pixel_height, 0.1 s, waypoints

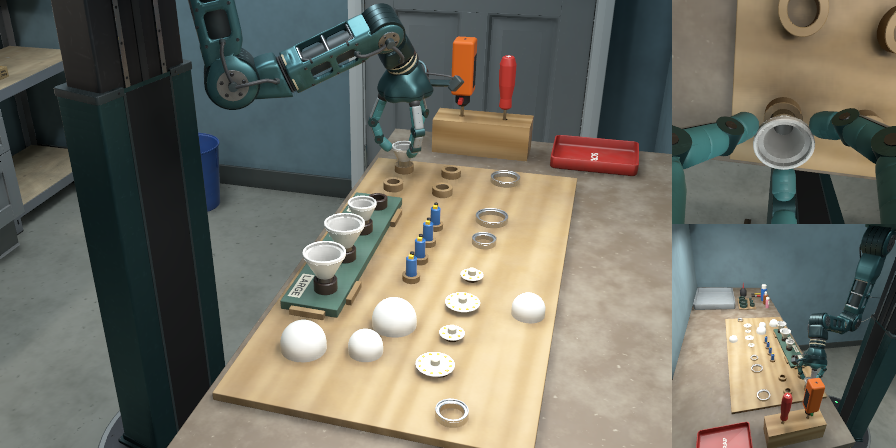R 111 575 1393, 0 100 0, -63 0 -78, 43, tips 0 -30 152, 26 15 152, -26 15 152. Base. Camera 642, -1 47 88, 100 3 0

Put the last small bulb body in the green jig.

R403143067500501500487t500508498i489494496m510494497 B500500499
